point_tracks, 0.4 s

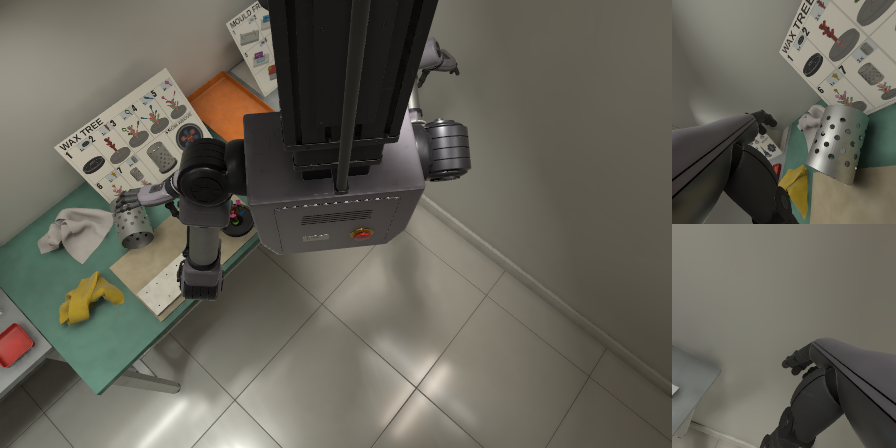R 319 -492 1484, -3 34 94, 75 -61 24, 96, tips 15 -12 123, 26 105 124, 5 106 125, -16 106 122, -40 102 103. L -547 -29 1335, -33 71 62, 95 24 22, 96, tips 15 38 107, 29 -132 105, 5 -134 105, -19 -133 102, -45 -125 82. Base. Camera 1432, 4 -39 -92
0: (441.0, 48.5, 1.371)
1: (419.2, 83.3, 1.470)
2: (443.9, 64.7, 1.498)
3: (0.015, -0.012, 0.123)
4: (0.026, 0.105, 0.124)
5: (0.005, 0.106, 0.125)
6: (-0.016, 0.106, 0.122)
7: (-0.040, 0.102, 0.103)
10: (153.8, 182.1, 1.260)
11: (170.8, 217.8, 1.348)
12: (130.3, 208.3, 1.322)
13: (0.015, 0.038, 0.107)
14: (0.029, -0.132, 0.105)
15: (0.005, -0.134, 0.105)
16: (-0.019, -0.133, 0.102)
17: (-0.045, -0.125, 0.082)
base: (0.000, 0.000, 0.000)

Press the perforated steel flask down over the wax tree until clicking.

0: (441.3, 48.7, 1.371)
1: (419.4, 83.5, 1.470)
2: (444.1, 64.9, 1.498)
10: (154.2, 182.2, 1.261)
11: (171.1, 218.0, 1.348)
12: (130.6, 208.4, 1.322)
14: (0.029, -0.132, 0.104)
16: (-0.019, -0.132, 0.102)
17: (-0.045, -0.124, 0.082)
base: (0.025, 0.061, 0.161)
